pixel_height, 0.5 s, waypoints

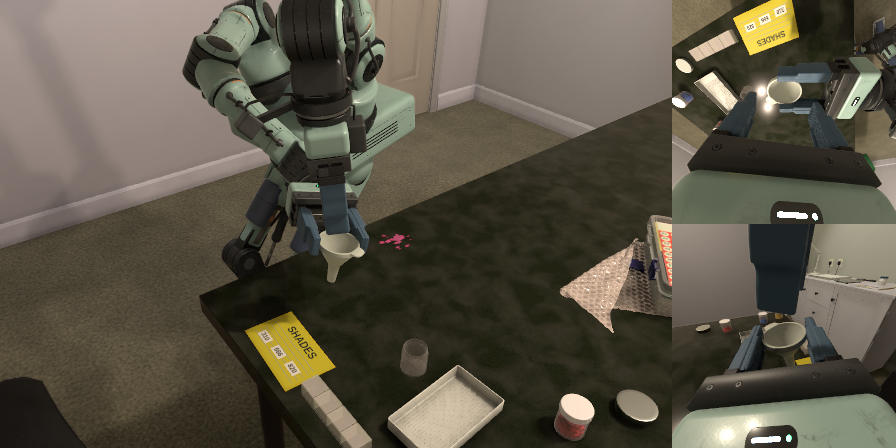R 3 431 593, 26 0 -97, -95 -17 -26, 56. L -1 372 590, 10 99 1, -6 0 100, 74. Camera 572, 0 56 83, 100 0 0

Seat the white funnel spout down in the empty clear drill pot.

R337241141505500481498 L334244137499500500497
